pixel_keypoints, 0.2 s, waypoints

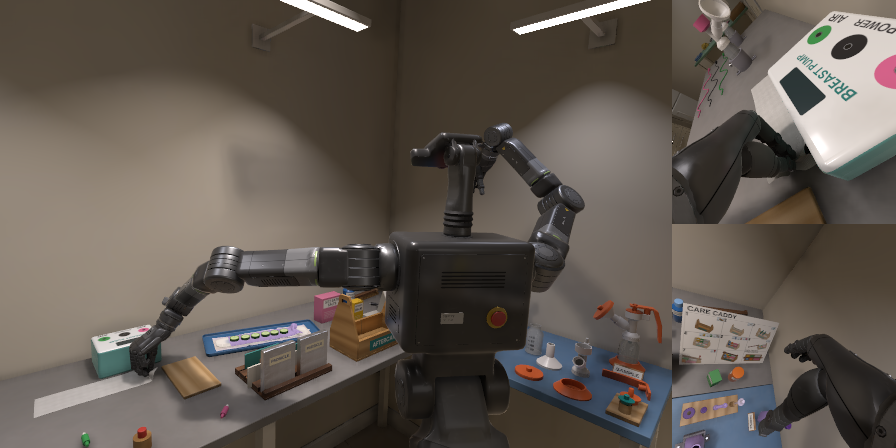R 512 -122 1349, -3 99 12, -13 -13 98, 96, tips 15 -12 123, 21 106 124, 4 106 125, -13 107 122, -28 104 102. L -561 432 1068, -3 99 13, 77 -6 63, 0, tips 14 -35 127, 23 -46 124, 7 -48 126, -10 -41 57, -22 -41 52. Base. Camera 597, 3 -99 -13

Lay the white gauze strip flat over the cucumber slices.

R638401500644451500628449500t500500500 L308659499314716498306718498t502480494i499503498m499506497r500499499l500500500 B500500500
